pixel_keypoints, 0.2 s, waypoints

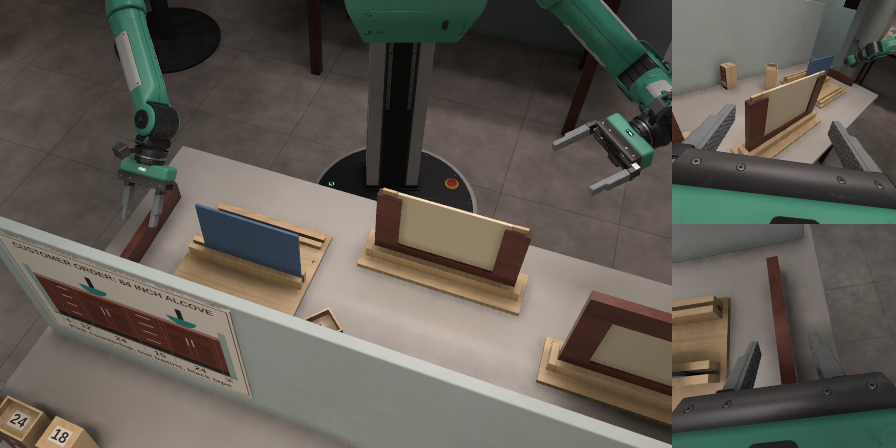R -419 -13 1414, -22 96 16, -94 -25 22, 57. L 447 -107 1227, -90 43 -2, -36 -73 58, 110. Base. Camera 1177, -1 -62 -79

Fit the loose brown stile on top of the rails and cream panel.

R315423507 L795371500719378500758449500 B500500500
